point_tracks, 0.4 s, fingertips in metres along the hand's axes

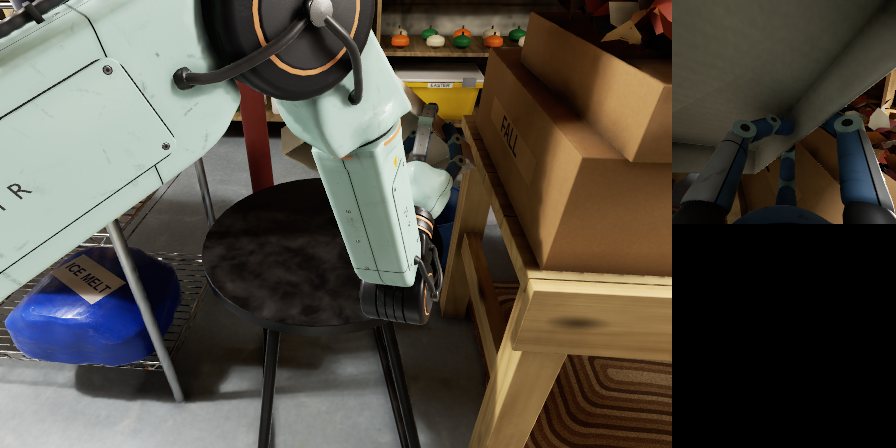R 132 -141 613, 23 -87 43, 75 -12 -65, 24, tips 0 4 136, 21 18 147, -21 19 147. Camera 1051, -1 -82 -58
0: (413.7, 196.0, 0.562)
1: (413.2, 129.5, 0.628)
2: (440.6, 121.3, 0.599)
3 thumb: (0.000, 0.004, 0.136)
4 index: (0.021, 0.018, 0.147)
5 middle: (-0.021, 0.019, 0.147)

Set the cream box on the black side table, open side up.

0: (406.7, 142.2, 0.562)
1: (409.9, 100.4, 0.651)
2: (436.4, 88.0, 0.623)
3 thumb: (0.000, 0.014, 0.128)
4 index: (0.021, 0.012, 0.147)
5 middle: (-0.021, 0.012, 0.147)
